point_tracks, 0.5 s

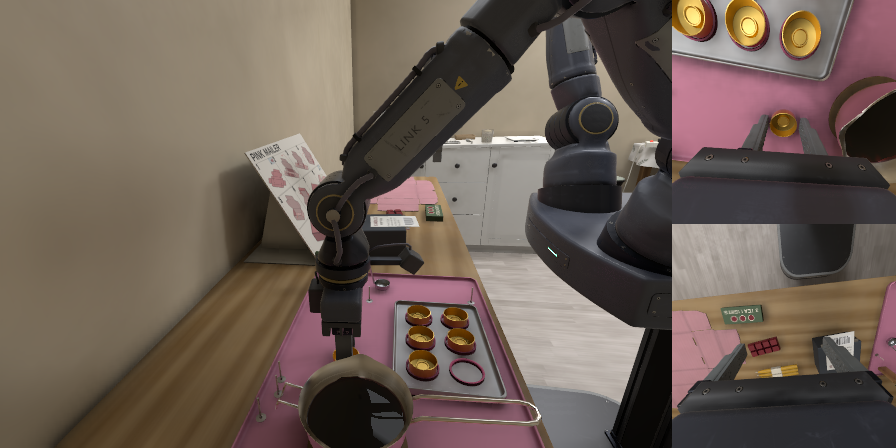R 265 -188 895, 5 94 34, -20 35 -92, 110. L 15 184 477, 4 94 35, -10 35 -93, 44. Base. Camera 361, -5 -94 -35
0: (436.9, 105.1, 0.854)
1: (432.6, 149.2, 0.955)
2: (436.3, 156.7, 0.835)
10: (342.5, 278.2, 0.435)
11: (343.9, 369.4, 0.447)
12: (346.9, 337.3, 0.507)
base: (0.000, 0.000, 0.000)

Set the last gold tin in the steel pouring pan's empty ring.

10: (342.3, 278.0, 0.435)
11: (344.0, 367.0, 0.450)
12: (346.7, 338.8, 0.503)
